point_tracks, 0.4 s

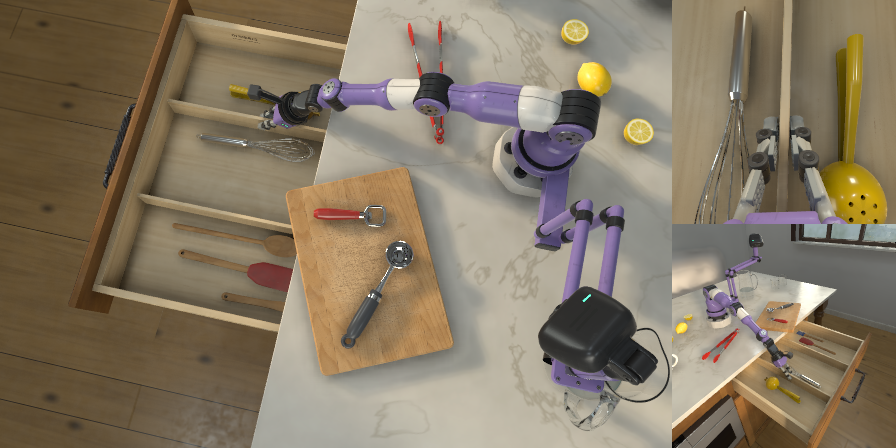R -166 -239 1210, -61 7 79, 14 -97 19, 9. Camera 1161, -1 -24 -97
0: (291.5, 107.9, 1.115)
1: (262.5, 126.3, 1.207)
2: (264.6, 114.4, 1.213)

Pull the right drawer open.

0: (289.8, 108.0, 1.117)
1: (258.6, 123.6, 1.206)
2: (259.9, 115.4, 1.209)
